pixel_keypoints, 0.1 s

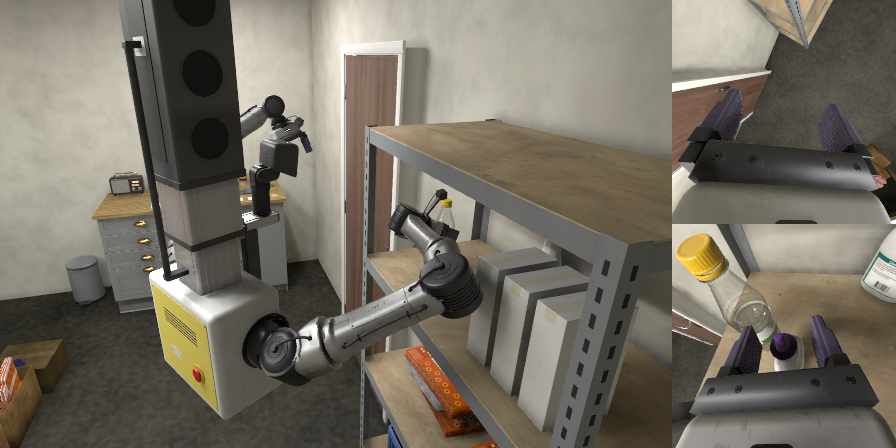R 316 24 1246, 76 20 62, 55 30 -78, 62. L -138 -235 1462, 41 88 24, -79 47 -38, 94. Base. Camera 631, -1 -93 -37

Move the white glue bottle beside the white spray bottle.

R580498500597505497616517503 L444347500
